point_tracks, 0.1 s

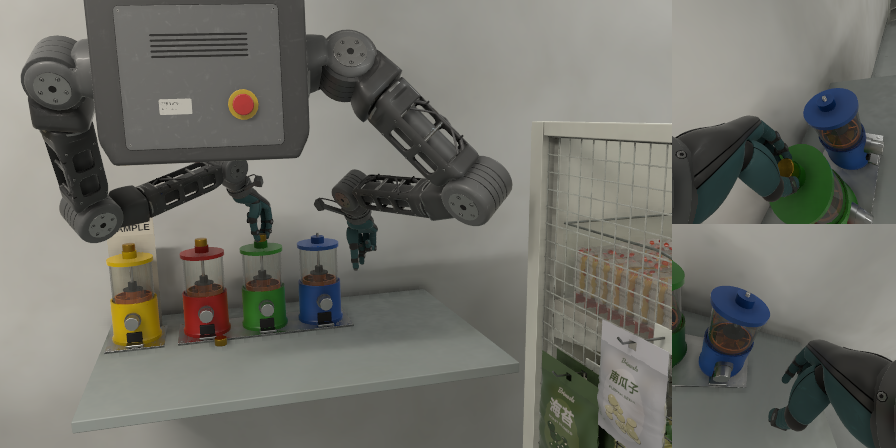R 58 95 1500, 2 98 18, 30 -18 94, 26, tips 16 19 124, 16 76 126, 6 44 74, -10 40 66. L -203 30 1597, 3 98 19, -39 19 -90, 23, tips 19 -28 124, 24 -65 125, 5 -65 124, -10 -40 62. Base. Camera 572, -3 -98 -19
0: (357.4, 213.7, 1.478)
1: (355.6, 263.2, 1.478)
2: (360.4, 258.8, 1.521)
3: (0.016, 0.019, 0.124)
4: (0.016, 0.076, 0.126)
5: (0.006, 0.044, 0.074)
6: (-0.010, 0.040, 0.066)
10: (256.5, 189.6, 1.575)
11: (254.9, 235.9, 1.578)
12: (263.0, 232.7, 1.616)
13: (0.019, -0.028, 0.124)
14: (0.024, -0.065, 0.125)
15: (0.005, -0.065, 0.124)
16: (-0.010, -0.040, 0.062)
base: (0.000, 0.000, 0.000)

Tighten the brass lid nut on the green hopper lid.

0: (357.5, 213.7, 1.478)
1: (355.8, 263.2, 1.478)
2: (360.5, 258.8, 1.521)
5: (0.006, 0.043, 0.074)
10: (256.5, 189.3, 1.574)
11: (255.5, 234.8, 1.587)
12: (262.6, 233.1, 1.607)
13: (0.017, -0.054, 0.114)
14: (0.022, -0.051, 0.120)
15: (0.005, -0.053, 0.119)
16: (-0.010, -0.040, 0.059)
